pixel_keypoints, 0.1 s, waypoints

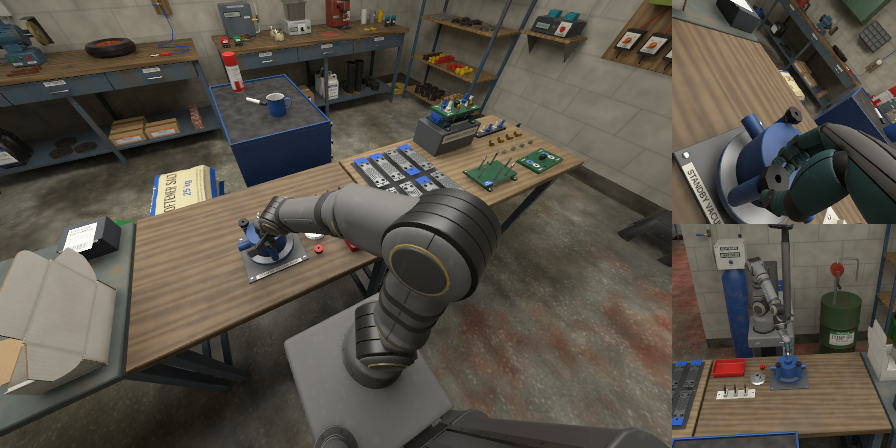R -190 50 638, 0 64 77, -67 -57 48, 23, tips 13 22 104, 20 57 105, 5 57 105. Base. Camera 659, 0 -63 -78

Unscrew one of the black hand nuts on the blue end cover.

R421481497437525509428521489t501514496i499491498m500495499 B499499500
